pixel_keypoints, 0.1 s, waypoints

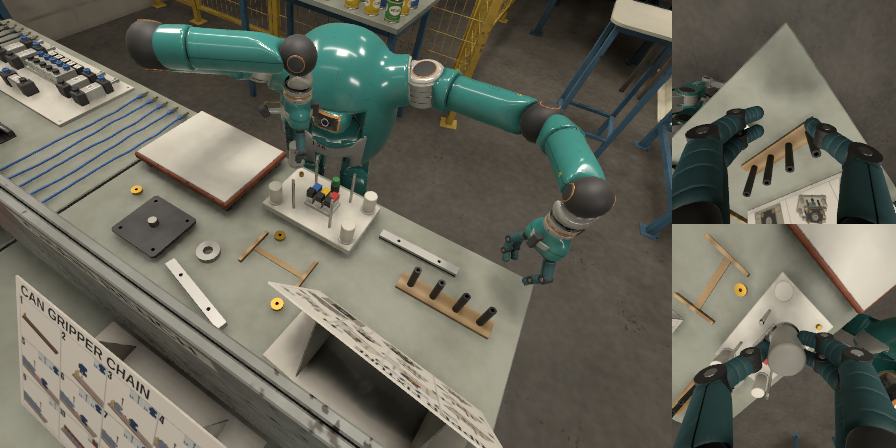R -95 -176 841, -10 61 78, -25 -78 58, 26, tips 0 -22 144, 12 22 146, -12 22 146. L 411 97 775, -8 61 79, 27 78 -57, 45, tips 0 32 145, 12 -30 146, -12 -30 146. Base. Camera 765, 8 -61 -79

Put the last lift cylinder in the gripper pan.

R467324499467396504464384495t500523490i500480493m500480493 L711517500t500499500i500500500m500500500 B500499500
